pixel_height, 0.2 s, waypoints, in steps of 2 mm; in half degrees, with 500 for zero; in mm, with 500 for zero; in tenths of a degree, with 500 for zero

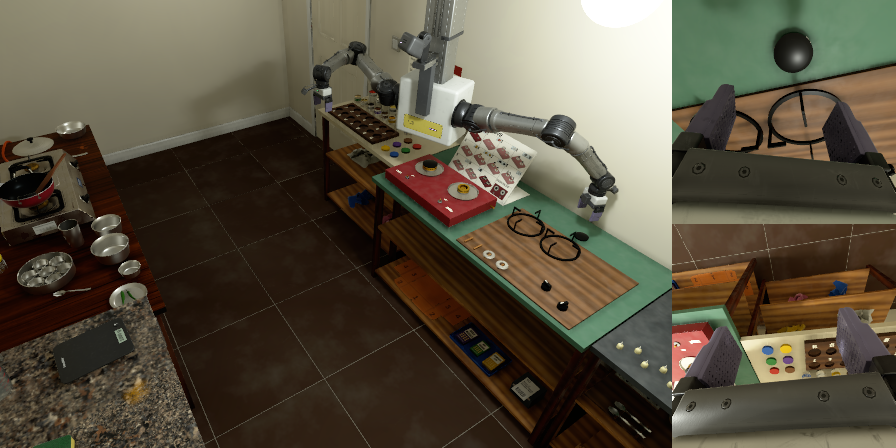R -77 1027 2244, 0 100 0, -56 0 83, 94. L 1101 1242 1604, 0 100 0, 13 0 -99, 87. Base. Camera 2165, -1 63 78, 100 1 0

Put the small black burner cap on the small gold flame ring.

R322105569 L587215450500500500490 B500500500
